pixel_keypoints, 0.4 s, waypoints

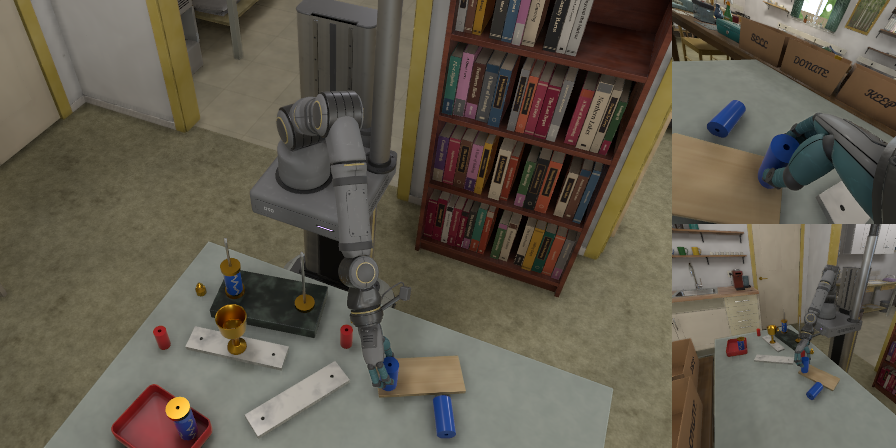R 107 296 1229, 41 69 59, -23 71 -67, 29, tips 13 16 105, 18 57 105, 3 58 105. Base. Camera 1954, 0 -69 -73

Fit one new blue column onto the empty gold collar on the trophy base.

R527653488552696484549717492t501510498i500495499m500496499
